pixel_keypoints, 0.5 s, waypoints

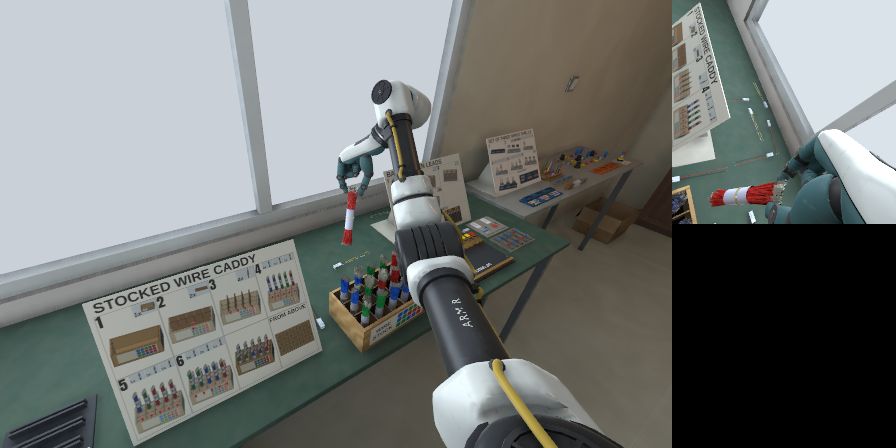R 42 -86 713, -2 84 55, -96 -17 23, 10, tips 16 29 124, 16 64 125, 7 45 63, -10 43 56, -22 42 51. Base. Head -40 32. Camera 1470, 2 -83 -55

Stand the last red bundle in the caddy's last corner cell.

R518375499519448501511446497t502518495i502483494m500500500r500500500l500500500 B451461420 E501500
